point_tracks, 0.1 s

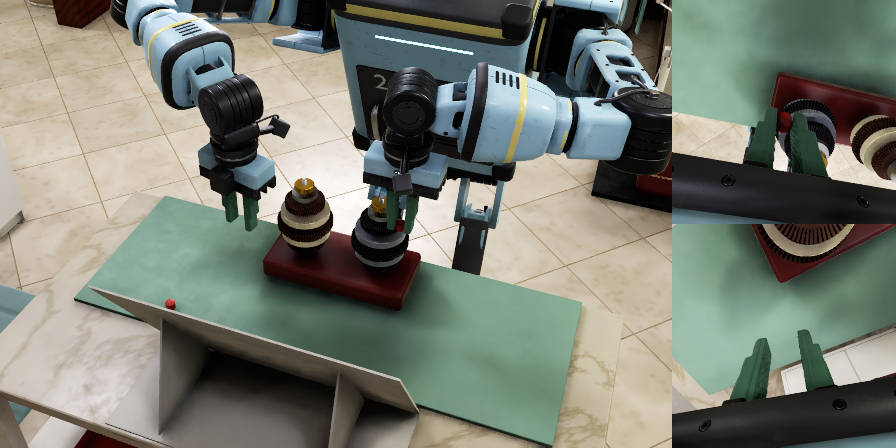R -148 -10 1235, -1 76 66, 83 37 -42, 28. L 97 -3 1178, -1 77 64, -93 -24 27, 15. Camera 1819, 0 -76 -65
0: (234.6, 154.5, 1.157)
1: (228.7, 211.0, 1.245)
2: (252.5, 222.3, 1.225)
10: (405.4, 155.1, 1.100)
11: (388.7, 218.2, 1.182)
12: (411.1, 223.8, 1.173)

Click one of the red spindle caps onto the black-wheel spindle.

0: (217.8, 170.7, 1.163)
1: (211.7, 227.2, 1.249)
2: (237.8, 235.9, 1.234)
10: (393.1, 128.4, 1.115)
11: (381.8, 193.3, 1.196)
12: (394.4, 196.4, 1.191)
